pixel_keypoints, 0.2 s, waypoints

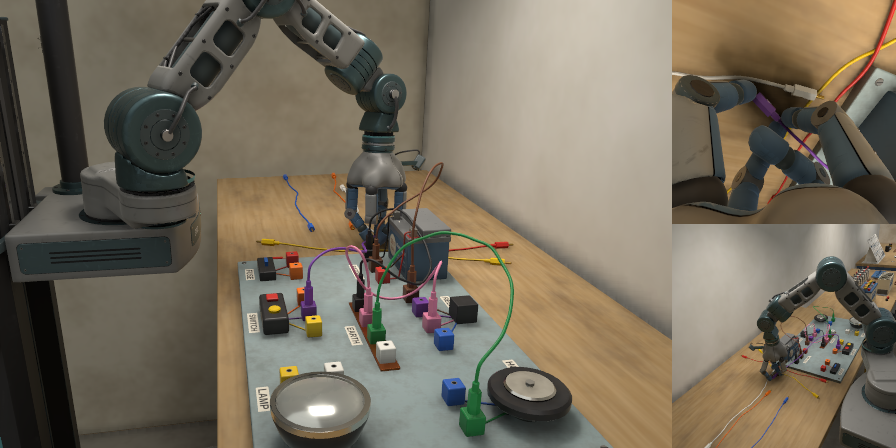R 72 22 1106, -3 97 23, -25 21 -94, 9, tips 0 -51 158, 10 0 157, 0 -23 109, -9 0 157. Base. Camera 1247, 1 -95 -32

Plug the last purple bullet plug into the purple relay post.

R540413497538505498535511493t500499498i498500499m500500500r502500499 B500500500
